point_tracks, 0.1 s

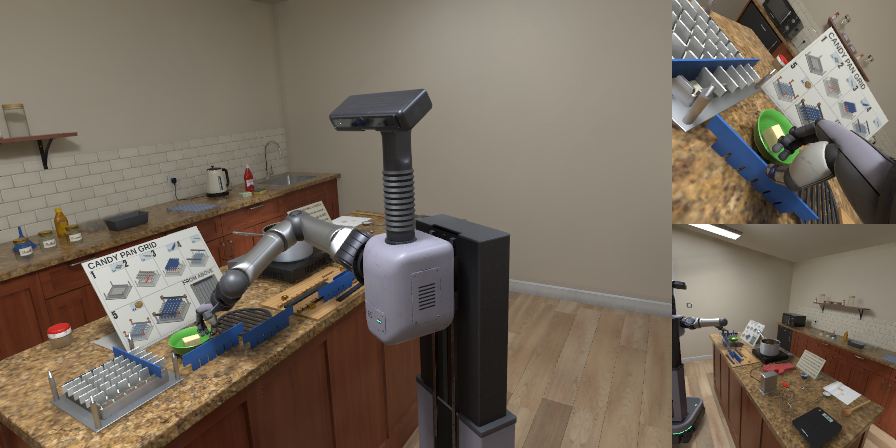R -346 296 1245, -4 94 33, -81 -22 55, 14, tips 12 26 104, 20 53 105, 5 52 105, -8 34 55. Base. Camera 657, -8 -96 -26
0: (204.6, 292.8, 1.206)
1: (211.4, 334.7, 1.236)
2: (203.0, 330.2, 1.255)
3: (0.012, 0.026, 0.104)
4: (0.020, 0.053, 0.105)
5: (0.005, 0.052, 0.105)
6: (-0.008, 0.034, 0.055)
base: (0.000, 0.000, 0.000)

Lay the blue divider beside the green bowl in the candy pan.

0: (205.8, 298.0, 1.209)
1: (212.3, 339.6, 1.240)
2: (204.0, 335.0, 1.258)
3: (0.012, 0.025, 0.104)
